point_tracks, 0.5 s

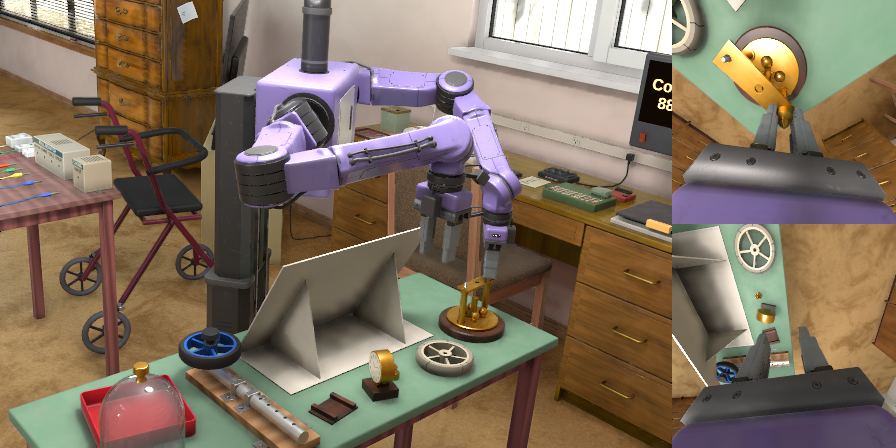R 188 49 1486, -6 93 35, 71 29 -65, 42. L 363 110 1895, -5 93 36, 13 -35 93, 22. Base. Camera 884, 6 -93 -35
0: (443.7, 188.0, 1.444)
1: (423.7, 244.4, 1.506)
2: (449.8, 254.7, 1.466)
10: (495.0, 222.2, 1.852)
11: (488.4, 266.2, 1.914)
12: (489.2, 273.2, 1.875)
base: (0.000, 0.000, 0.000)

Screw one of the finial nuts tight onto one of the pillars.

0: (443.6, 188.2, 1.444)
1: (423.5, 244.5, 1.506)
2: (449.7, 254.9, 1.466)
10: (494.8, 222.0, 1.851)
11: (494.3, 266.4, 1.913)
12: (482.5, 272.5, 1.875)
